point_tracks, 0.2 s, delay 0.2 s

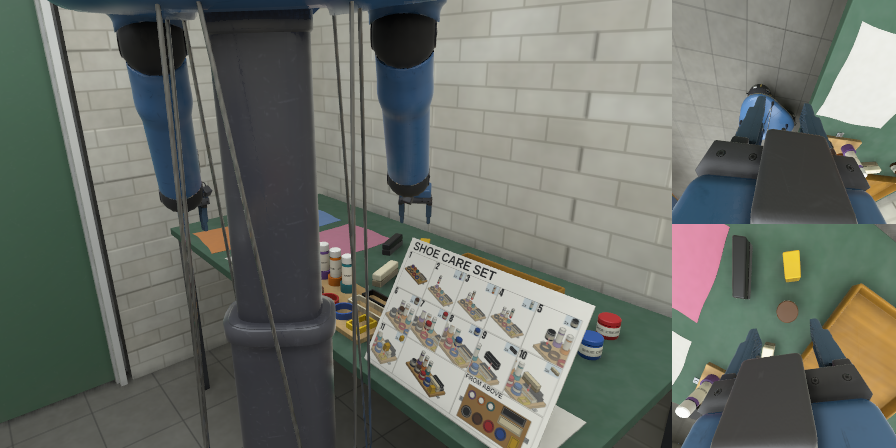R 252 -19 1568, 9 79 60, 98 4 -20, 71. L -424 15 1483, 3 94 34, 79 -23 57, 51. Base. Camera 680, -3 -94 -33
0: (414.4, 185.5, 1.495)
1: (399.8, 216.6, 1.576)
2: (428.7, 217.7, 1.559)
10: (188.6, 189.3, 1.442)
11: (204.9, 225.1, 1.503)
12: (182.4, 230.7, 1.463)
base: (0.000, 0.000, 0.000)

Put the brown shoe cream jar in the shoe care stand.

0: (416.5, 185.3, 1.496)
1: (401.9, 216.5, 1.578)
2: (430.8, 217.6, 1.559)
10: (188.5, 189.4, 1.442)
11: (204.8, 225.2, 1.503)
12: (182.3, 230.7, 1.463)
